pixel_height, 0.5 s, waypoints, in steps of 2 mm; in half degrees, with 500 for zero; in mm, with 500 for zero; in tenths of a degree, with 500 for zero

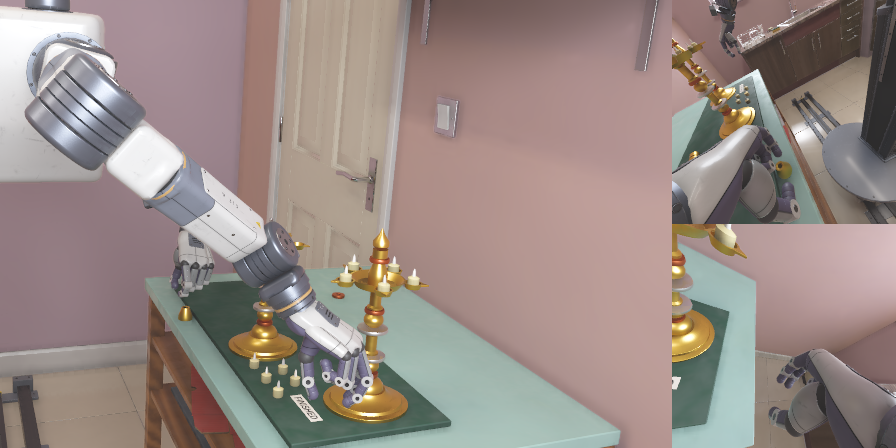R 35 506 1058, 0 100 0, 99 0 -11, 34, tips 15 22 124, 24 71 125, 6 72 126, -10 40 66, -21 39 60. L -290 592 1653, -20 97 -10, -41 0 91, 24, tips 16 -20 107, 16 -74 108, 7 -43 74, -10 -40 66, -21 -39 60. Base. Camera 1440, 2 24 97, 100 -8 0

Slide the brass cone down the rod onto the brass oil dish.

R330392467500500500499t500500500i500501500m500500500r500500500l500500500 L184311408500500500500t500501499i500500500m500500500r500501500l500500500 B500500500
